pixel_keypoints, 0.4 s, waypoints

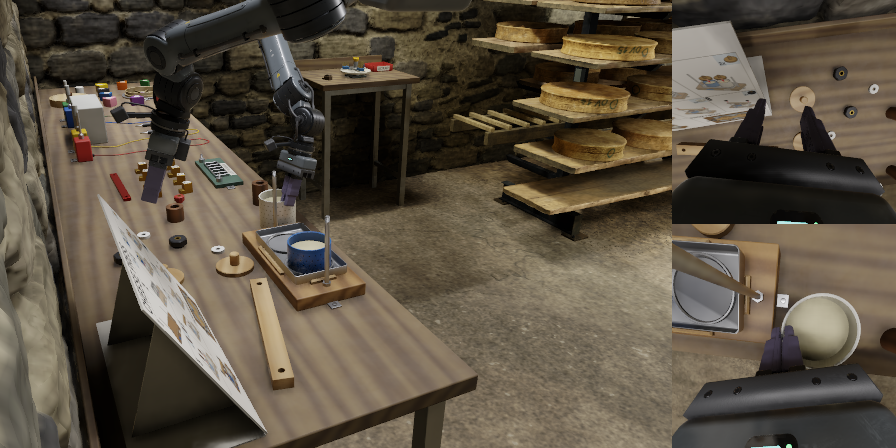R -124 -60 1512, -25 95 19, -67 -31 67, 5. L -353 -65 1125, -33 88 34, -15 -41 90, 50. Base. Camera 653, 1 -91 -41

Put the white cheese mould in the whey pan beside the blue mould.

R466370484457439486452437482 B500500500
